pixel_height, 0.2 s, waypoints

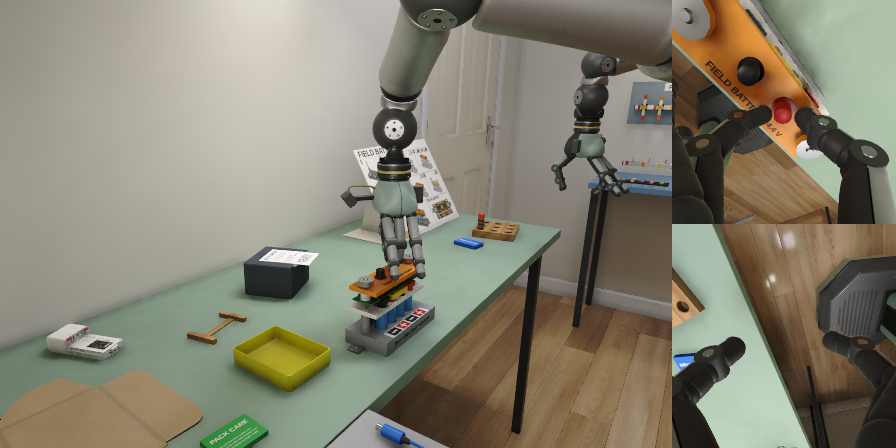R 634 251 1207, 0 100 1, 65 0 -76, 62, tips 0 -41 138, 23 102 129, 0 39 140, -23 101 131. L 101 294 815, 0 100 -1, -19 1 98, 18, tips 0 18 145, 23 -86 141, 0 -18 146, -23 -87 141. Base. Camera 428, 0 27 96, 100 1 0

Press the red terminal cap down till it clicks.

R578188177500500500501t500500500i500500500m500501500r500502498 L392253140500500500501t500500500i500486491m500500500r500489492 B500500500
